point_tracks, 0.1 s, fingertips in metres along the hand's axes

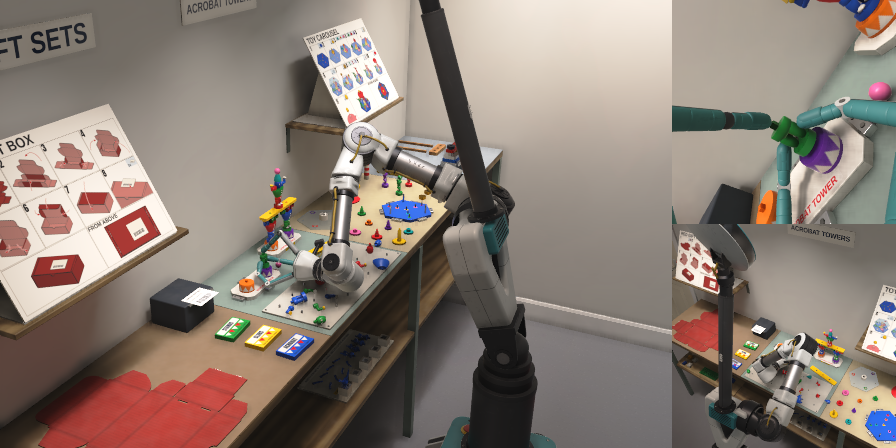R -224 89 2139, -87 -15 48, 5 92 39, 28, tips 0 -20 166, 18 10 167, -18 11 167. Camera 1002, 0 -91 -40
0: (291.0, 262.4, 2.082)
1: (254.2, 246.9, 2.130)
2: (255.9, 262.5, 2.149)
3 thumb: (0.000, -0.020, 0.166)
4 index: (0.018, 0.010, 0.167)
5 middle: (-0.018, 0.011, 0.167)

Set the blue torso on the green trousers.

0: (293.3, 263.0, 2.079)
1: (256.4, 247.5, 2.127)
2: (258.0, 263.0, 2.146)
4 index: (0.018, 0.011, 0.167)
5 middle: (-0.017, 0.011, 0.167)
